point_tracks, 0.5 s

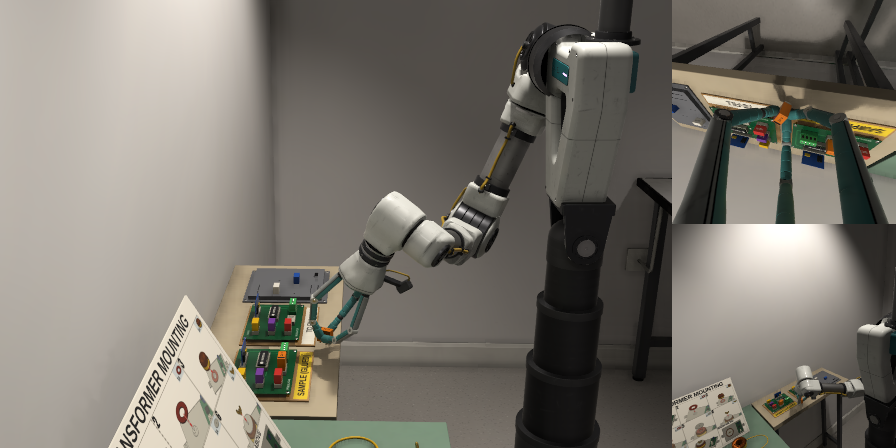R -21 209 1535, -42 75 51, -49 29 -82, 7, tips 0 -13 199, 4 8 197, -4 8 197. Base. Camera 1537, 0 -95 -33
0: (351.5, 288.9, 1.474)
1: (327.7, 330.7, 1.547)
2: (320.5, 336.5, 1.524)
3: (0.000, -0.013, 0.199)
4: (0.004, 0.008, 0.197)
5: (-0.004, 0.008, 0.197)
base: (0.000, 0.000, 0.000)

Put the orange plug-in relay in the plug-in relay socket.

0: (333.9, 260.2, 1.519)
1: (313.0, 309.4, 1.579)
2: (315.8, 321.5, 1.534)
3: (0.000, 0.014, 0.187)
4: (-0.021, -0.013, 0.182)
5: (0.021, -0.012, 0.182)
